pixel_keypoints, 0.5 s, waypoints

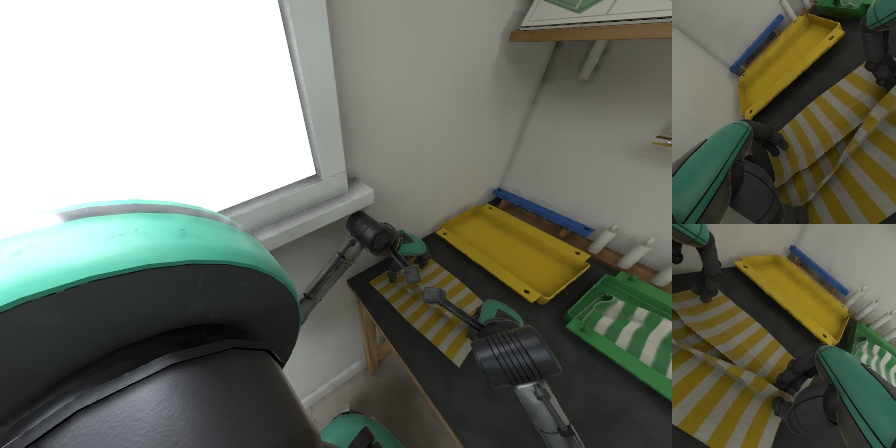R 277 217 456, 6 67 74, 72 -54 43, 0, tips 16 41 123, 23 56 125, 6 56 125, -10 44 56, -22 42 51. L 175 115 560, 11 70 70, -87 41 -27, 70, tips 15 -4 125, 24 -89 125, 6 -89 125, -10 -40 66, -21 -40 59. Base. Head 50 35. Camera 515, -14 -74 -66

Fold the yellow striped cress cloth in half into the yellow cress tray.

R664624501t501511496i499494498m500494498r500500500l500500501 L572528509553585514581559511t500500500i500500500m500500500r500500500l500500500 B500500500
